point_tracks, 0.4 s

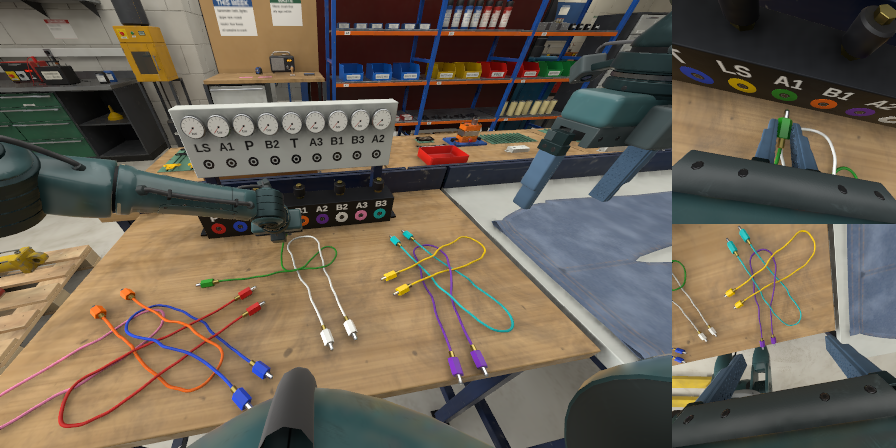R 308 -40 300, 0 77 63, 99 -9 11, 110. L -145 21 622, -8 25 97, 99 -10 10, 18. Base. Camera 455, 0 -77 -63
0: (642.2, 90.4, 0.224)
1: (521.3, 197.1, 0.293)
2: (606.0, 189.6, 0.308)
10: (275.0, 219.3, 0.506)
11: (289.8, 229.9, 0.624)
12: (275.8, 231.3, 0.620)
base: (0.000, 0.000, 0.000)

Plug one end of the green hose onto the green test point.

0: (642.7, 90.4, 0.224)
1: (521.5, 197.2, 0.293)
2: (606.3, 189.7, 0.307)
10: (275.0, 219.4, 0.509)
11: (286.5, 230.1, 0.626)
12: (279.1, 230.9, 0.624)
